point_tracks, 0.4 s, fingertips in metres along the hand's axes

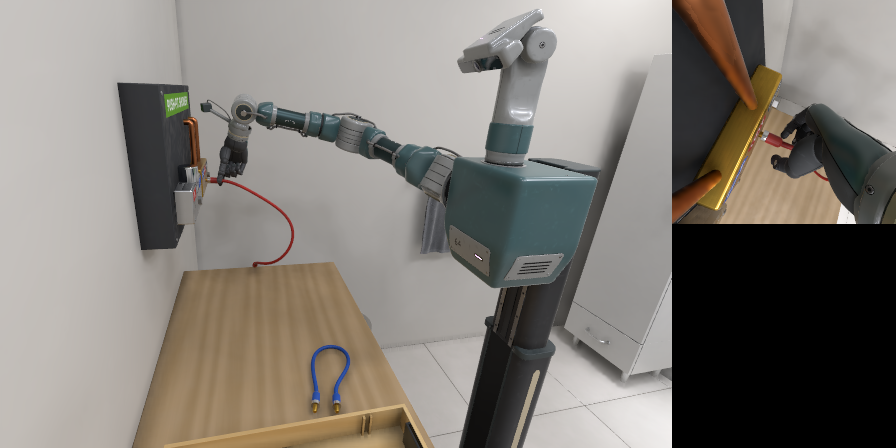R -345 -132 1068, -26 95 -14, -24 8 97, 17, tips 15 24 124, 15 70 125, 6 44 74, -10 41 66, -21 39 60. Base. Camera 635, 6 -94 -34
0: (231.7, 141.9, 1.085)
1: (219.1, 177.7, 1.050)
2: (220.0, 180.2, 1.086)
3 thumb: (0.015, 0.024, 0.124)
4 index: (0.015, 0.070, 0.125)
5 middle: (0.006, 0.044, 0.074)
6 ring: (-0.010, 0.041, 0.066)
7 little: (-0.021, 0.039, 0.060)
base: (0.000, 0.000, 0.000)

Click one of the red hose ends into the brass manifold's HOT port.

0: (232.7, 142.6, 1.092)
1: (220.0, 178.1, 1.056)
2: (220.8, 180.6, 1.092)
3 thumb: (0.014, 0.025, 0.124)
4 index: (0.015, 0.069, 0.125)
5 middle: (0.006, 0.044, 0.075)
base: (0.000, 0.000, -0.001)
